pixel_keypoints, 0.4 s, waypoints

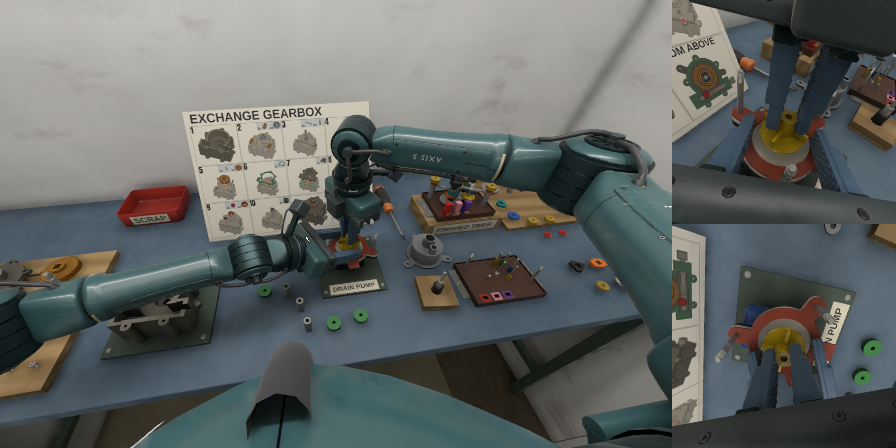R 28 23 546, 0 72 69, 56 57 -59, 14. L 21 41 558, 76 -6 64, 55 59 -60, 58. Base. Head -9 45. Camera 1354, 0 -71 -70

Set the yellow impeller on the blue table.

R516428471509497469516506483 L462545524518555529498521527 B500500500 E499500
